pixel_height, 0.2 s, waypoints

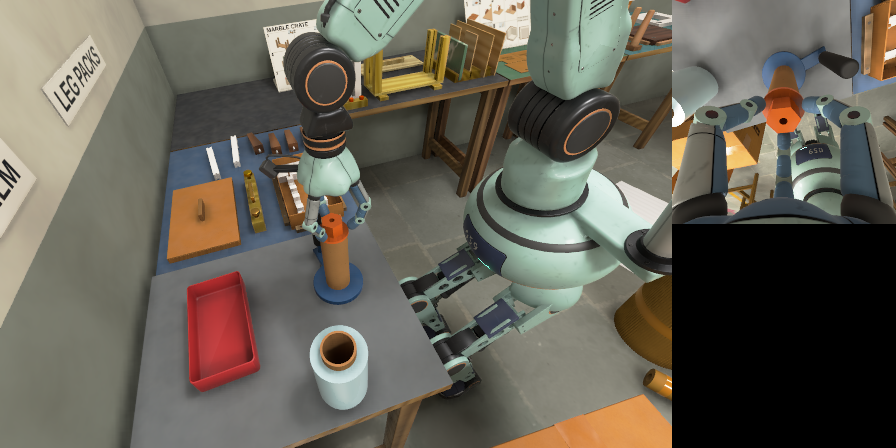R -32 394 398, 0 100 0, 54 0 84, 48, tips 0 -32 147, 28 16 146, -28 16 147. Base. Camera 578, -5 71 71, 100 7 0

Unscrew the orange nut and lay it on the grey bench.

R332221184500499500479t500512500i491494501m510494500 B500500500
